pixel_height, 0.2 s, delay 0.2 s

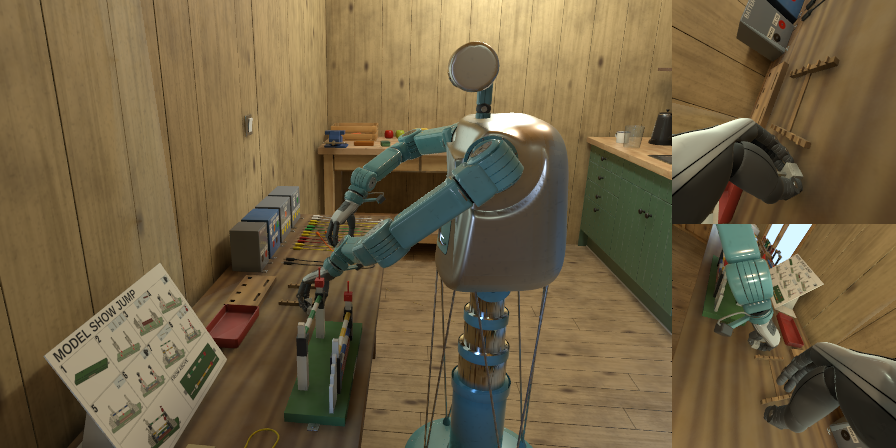R 15 562 1584, 1 100 0, -79 0 -61, 33, tips 15 23 124, 21 70 125, 4 71 126. L -82 707 1407, -15 95 -27, 88 0 -48, 19, tips 15 -28 125, 21 -62 126, 4 -62 126. Base. Camera 725, 0 30 95, 100 1 0

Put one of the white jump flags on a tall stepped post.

R342242163500500500501t500499500i500500500m500500500 L311306020500500500483t501483494i500510496m500504497
